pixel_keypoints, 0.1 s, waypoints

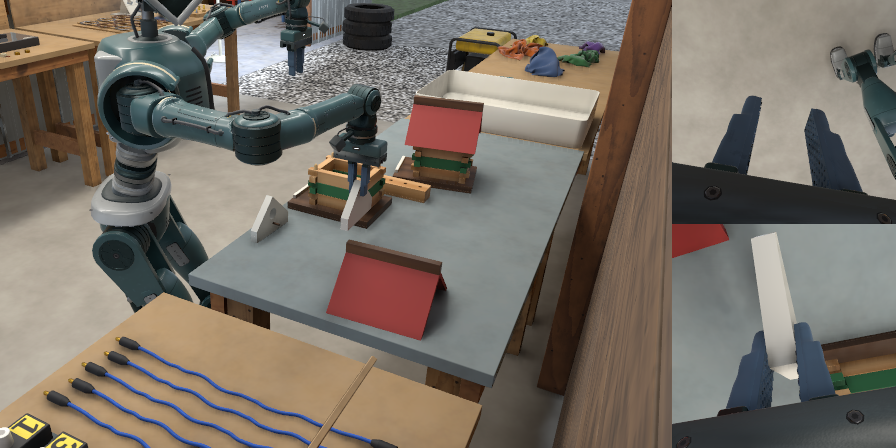R 51 -80 1406, -4 89 46, -90 -23 38, 17. L -121 -465 1849, -4 88 47, -45 40 -80, 35. Base. Camera 736, 4 -88 -47

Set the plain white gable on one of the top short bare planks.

R529334509529410511522407507 L460209499455272500464267500 B500500500
